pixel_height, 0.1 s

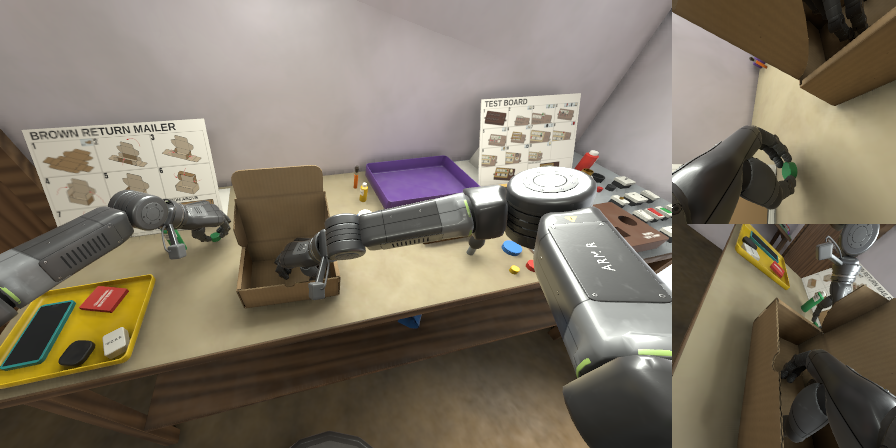R -77 524 365, 2 99 16, -95 -2 30, 50, tips 14 17 124, 23 82 125, 6 83 125, -10 40 65, -21 39 58. L -324 505 483, -23 93 28, -76 1 -65, 18, tips 16 -33 123, 23 -66 125, 6 -66 125, -10 -43 56, -22 -41 51. Base. Camera 542, 1 69 73, 100 -2 0

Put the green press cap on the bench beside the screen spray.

R302280002499501497507t501493501i500501501m500499500r500500500l500500500 L208243028500492499485t500492498i499504499m500505498r500500500l500500500 B500500500
